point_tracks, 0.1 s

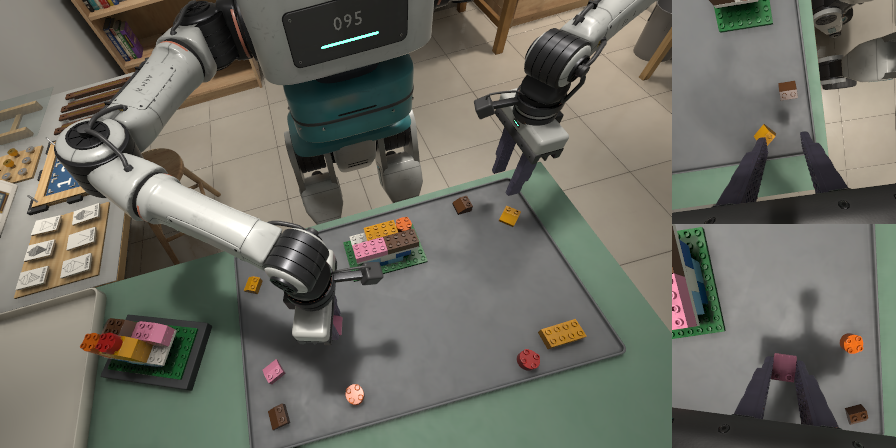R -7 178 629, 15 52 84, -7 85 -52, 30. L 338 -92 696, 15 52 84, -22 -81 54, 47. Base. Camera 1470, -15 -52 -84
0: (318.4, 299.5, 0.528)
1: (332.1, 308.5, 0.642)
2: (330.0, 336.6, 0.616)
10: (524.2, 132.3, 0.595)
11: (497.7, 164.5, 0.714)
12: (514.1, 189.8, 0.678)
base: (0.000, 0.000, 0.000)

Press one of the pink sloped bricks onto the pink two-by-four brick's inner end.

0: (333.5, 263.9, 0.521)
1: (343.5, 286.8, 0.628)
2: (343.9, 297.6, 0.617)
10: (524.2, 132.5, 0.595)
11: (497.7, 164.7, 0.714)
12: (514.1, 189.9, 0.678)
